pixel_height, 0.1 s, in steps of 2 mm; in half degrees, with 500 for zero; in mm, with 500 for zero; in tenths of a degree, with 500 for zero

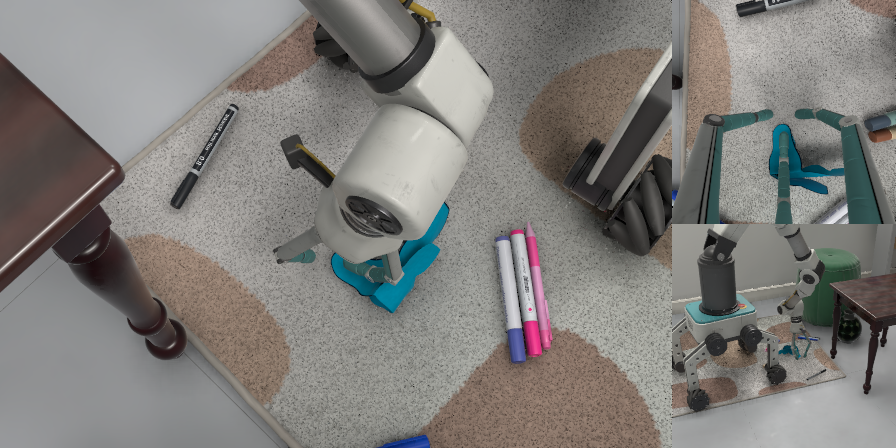R -22 889 314, -19 97 15, 92 12 37, 36, tips 0 -26 200, 22 13 200, -20 11 199. Base. Camera 916, -2 93 36, 100 2 0

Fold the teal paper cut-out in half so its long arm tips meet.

R335247013500500500508i500500500m489507503 B500500500
